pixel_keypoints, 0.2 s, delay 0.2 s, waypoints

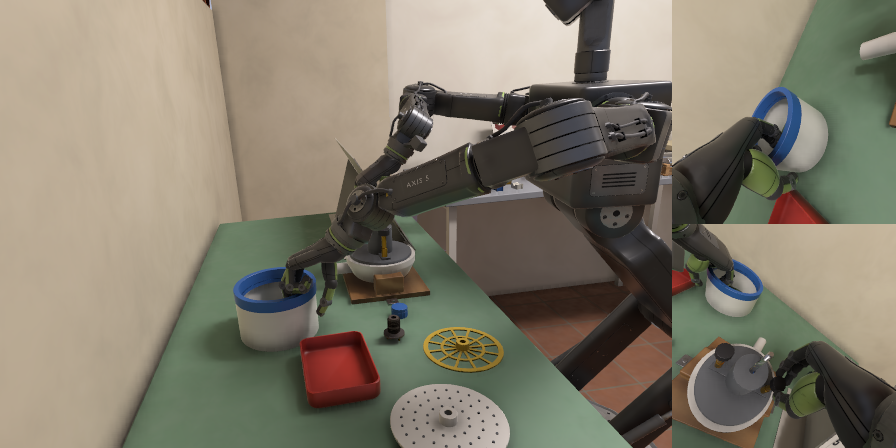R 91 -22 1057, 8 95 30, -99 10 -6, 16, tips 14 31 124, 24 64 125, 5 60 125, -10 40 60, -21 40 54. L -50 149 826, -10 99 12, 90 15 -41, 34, tips 15 -22 124, 24 -71 125, 7 -72 125, -10 -40 66, -21 -39 60. Base. Camera 457, -7 -95 -31

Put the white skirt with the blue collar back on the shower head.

R535410499541488492534485508t504519493i499492498m500492497r500501496l500500498 L478526500486627498458616501t501500500i500499500m500499500r501500501l500500500 B501500500
